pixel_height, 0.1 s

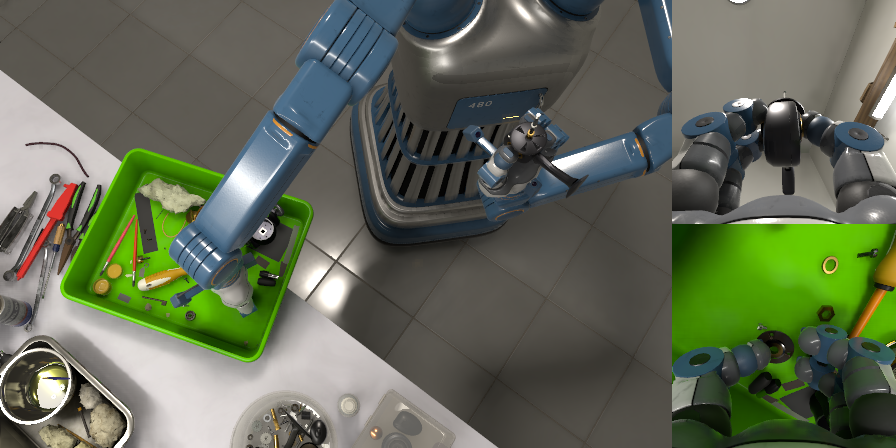R -174 882 182, -1 100 3, -49 -3 87, 20, tips 0 -22 108, 15 20 110, -15 20 109. L 228 589 294, -19 -98 -8, -77 20 -60, 22, tips 0 23 115, 15 -22 117, -15 -22 117. Camera 901, 0 95 31, 100 0 0

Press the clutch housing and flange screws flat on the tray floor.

R234281020500500500501t500500500i500500500m500500500 L521144313500500500485t500485492i493514492m507512494
